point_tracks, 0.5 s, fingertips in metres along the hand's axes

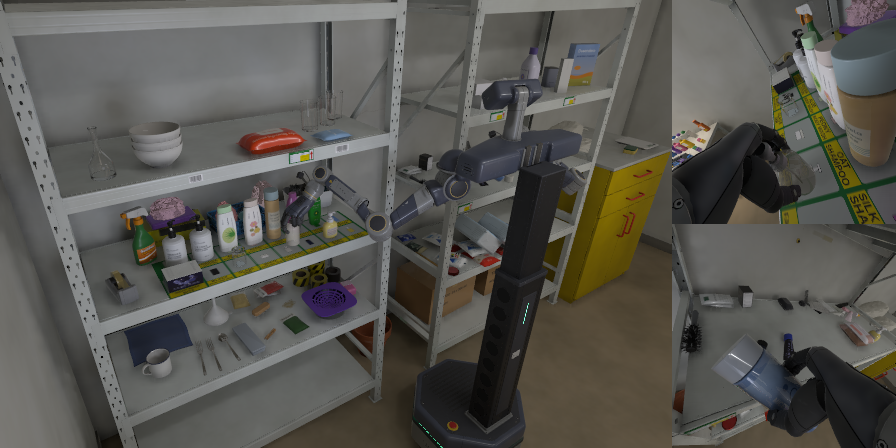R 730 -262 2157, -29 84 46, 17 -43 89, 49, tips 15 16 124, 24 79 125, 6 80 125, -10 43 56, -22 42 51. L -169 14 1775, -13 84 52, 73 -27 62, 44, tips 16 -16 124, 24 -75 125, 6 -75 126, -10 -43 56, -22 -41 51. Base. Camera 942, 0 -88 -47
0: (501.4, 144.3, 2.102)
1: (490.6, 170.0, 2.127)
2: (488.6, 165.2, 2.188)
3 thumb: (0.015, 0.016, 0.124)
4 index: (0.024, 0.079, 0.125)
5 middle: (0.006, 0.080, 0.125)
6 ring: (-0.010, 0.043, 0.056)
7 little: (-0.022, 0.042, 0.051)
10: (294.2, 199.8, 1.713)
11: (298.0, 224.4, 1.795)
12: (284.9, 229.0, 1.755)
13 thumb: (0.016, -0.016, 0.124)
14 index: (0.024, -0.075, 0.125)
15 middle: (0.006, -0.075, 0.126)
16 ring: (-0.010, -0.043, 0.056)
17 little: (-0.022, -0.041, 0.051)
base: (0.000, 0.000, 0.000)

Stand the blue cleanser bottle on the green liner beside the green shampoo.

0: (501.5, 144.1, 2.101)
1: (490.5, 169.3, 2.132)
2: (489.0, 165.5, 2.181)
3 thumb: (0.020, 0.062, 0.107)
4 index: (0.022, 0.053, 0.119)
5 middle: (0.006, 0.056, 0.118)
6 ring: (-0.011, 0.043, 0.056)
10: (287.8, 205.5, 1.722)
11: (290.3, 230.1, 1.800)
12: (280.8, 234.3, 1.767)
13 thumb: (0.021, -0.056, 0.111)
14 index: (0.021, -0.053, 0.119)
15 middle: (0.006, -0.055, 0.119)
